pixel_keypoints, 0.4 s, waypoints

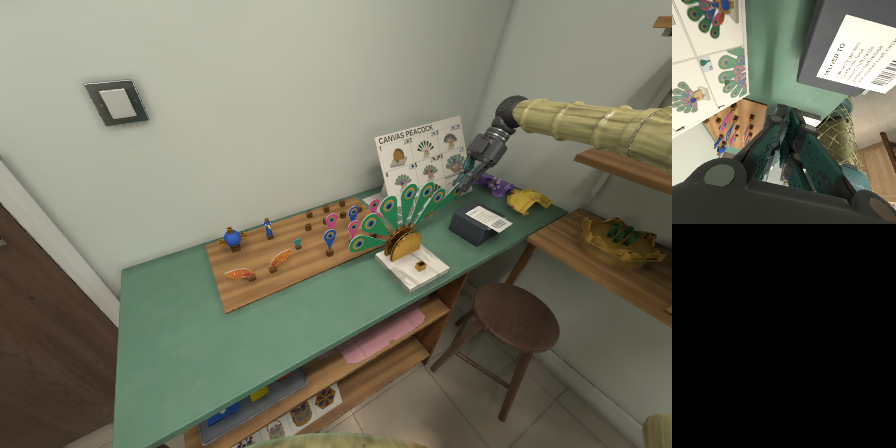R 383 -120 824, -48 83 30, 51 54 -67, 2. Base. Head 0 39. Camera 597, 0 -78 -63

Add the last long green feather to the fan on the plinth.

R644397502617448495621451502 B500500500
